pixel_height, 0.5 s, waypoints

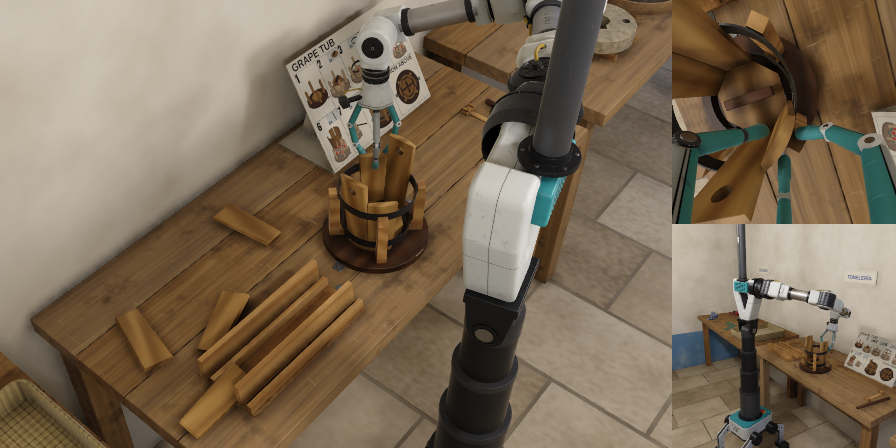R 87 1296 1499, 1 99 -15, -3 15 99, 34, tips 0 -26 199, 18 11 199, -19 11 199. Base. Camera 1459, 0 71 70, 100 0 0

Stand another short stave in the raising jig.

R374145198500500500502t500502500i502501501m497501500 B500500500
